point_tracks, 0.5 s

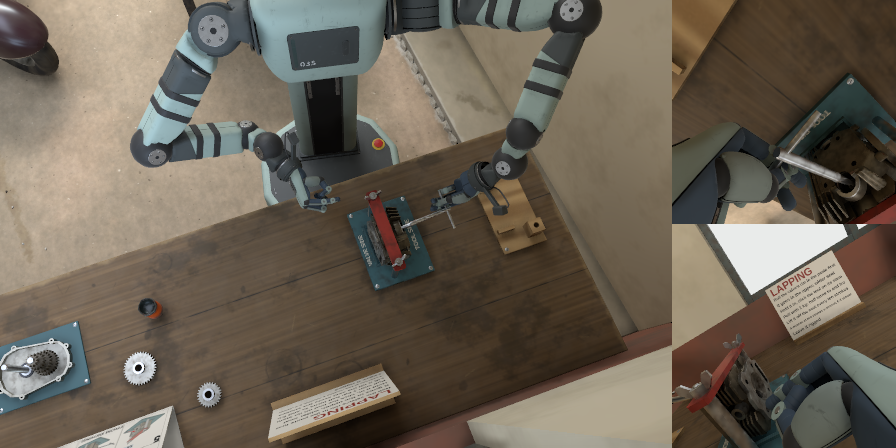R 0 -58 1315, 98 20 9, -16 94 -29, 0, tips 17 37 67, 15 40 104, 5 37 62, -8 34 55. L 217 -40 1275, -91 38 19, -23 -6 -97, 0, tips 12 -52 97, 18 -35 102, 3 -24 94, -9 -37 46. Base. Camera 1335, -2 -31 -95
0: (283.5, 187.5, 1.304)
1: (335.6, 193.9, 1.318)
2: (334.2, 202.1, 1.312)
3: (0.017, 0.037, 0.067)
4: (0.015, 0.040, 0.104)
5: (0.005, 0.037, 0.062)
6: (-0.008, 0.034, 0.055)
10: (483.7, 184.3, 1.252)
11: (431.8, 204.8, 1.265)
12: (432.5, 205.6, 1.285)
13: (0.012, -0.052, 0.097)
14: (0.018, -0.035, 0.102)
15: (0.003, -0.024, 0.094)
16: (-0.009, -0.037, 0.046)
base: (0.000, 0.000, 0.000)

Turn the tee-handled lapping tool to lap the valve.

0: (283.9, 187.9, 1.304)
1: (336.0, 194.4, 1.318)
2: (334.6, 202.5, 1.312)
3: (0.018, 0.037, 0.068)
10: (487.2, 187.0, 1.239)
11: (437.1, 212.7, 1.257)
12: (434.0, 205.3, 1.267)
13: (0.018, -0.071, 0.082)
14: (0.014, -0.021, 0.094)
15: (0.003, -0.023, 0.094)
16: (-0.009, -0.036, 0.047)
